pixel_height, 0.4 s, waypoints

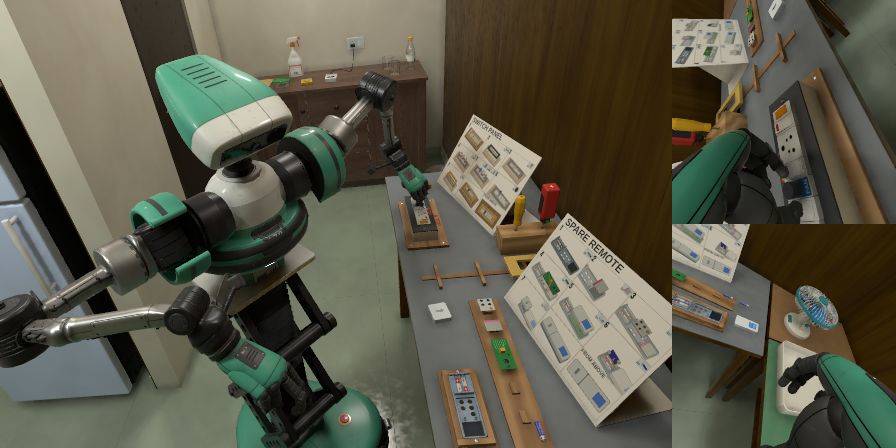R -173 676 491, 0 100 -1, 93 -1 -36, 66, tips 16 6 125, 23 87 126, 6 87 126, -10 40 66, -21 39 60. L 202 909 1446, 31 92 25, -36 -12 92, 16, tips 16 -25 124, 15 -69 125, 7 -44 69, -10 -41 62, -21 -40 57. Base. Camera 993, -6 56 83, 99 10 0

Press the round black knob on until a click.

R275397316500500500501t500500500i500500500m500500500r500500500l500500500 L417194105489499514501t500500500i500500501m499500504r500501504l501501502 B500500500
